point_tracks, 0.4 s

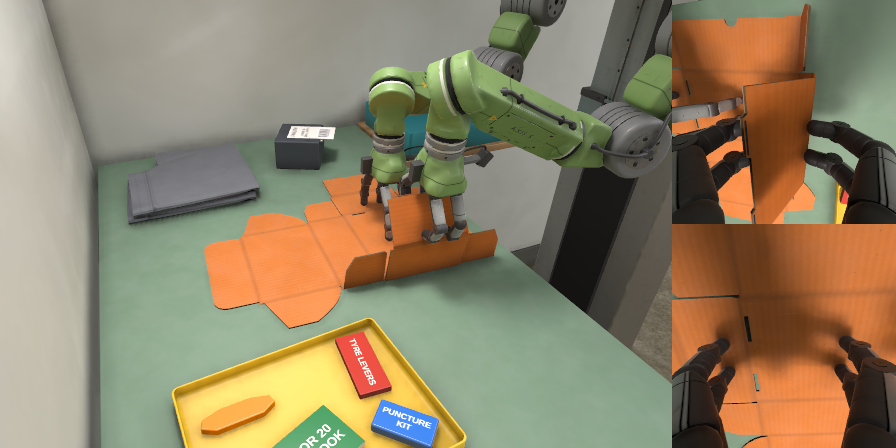R 99 -19 1000, 0 84 54, 30 52 -80, 122, tips 19 -69 147, 18 70 147, -18 69 146, -18 -68 146. L 154 3 823, -4 76 65, 32 63 -71, 45, tips 18 30 130, 18 -31 131, -18 -31 130, -18 30 131. Base. Camera 540, 0 -84 -54
0: (386.4, 160.6, 0.935)
1: (370.7, 197.4, 1.057)
2: (397.1, 232.0, 0.943)
3: (0.019, -0.069, 0.147)
4: (0.018, 0.070, 0.147)
5: (-0.018, 0.069, 0.146)
6: (-0.018, -0.068, 0.146)
10: (438.8, 165.5, 0.745)
11: (434.9, 237.0, 0.800)
12: (417.6, 212.8, 0.846)
13: (0.018, 0.030, 0.130)
14: (0.018, -0.031, 0.131)
15: (-0.018, -0.031, 0.130)
16: (-0.018, 0.030, 0.131)
base: (0.000, 0.000, 0.000)

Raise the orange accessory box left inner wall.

0: (387.3, 165.8, 0.942)
1: (373.0, 203.2, 1.058)
2: (396.5, 234.6, 0.956)
3: (0.019, -0.059, 0.149)
4: (0.018, 0.064, 0.149)
5: (-0.018, 0.066, 0.147)
6: (-0.018, -0.065, 0.148)
10: (447.1, 174.6, 0.725)
11: (444.7, 250.4, 0.774)
12: (422.3, 219.2, 0.831)
13: (0.019, 0.041, 0.143)
14: (0.018, -0.039, 0.142)
15: (-0.018, -0.040, 0.142)
16: (-0.018, 0.039, 0.142)
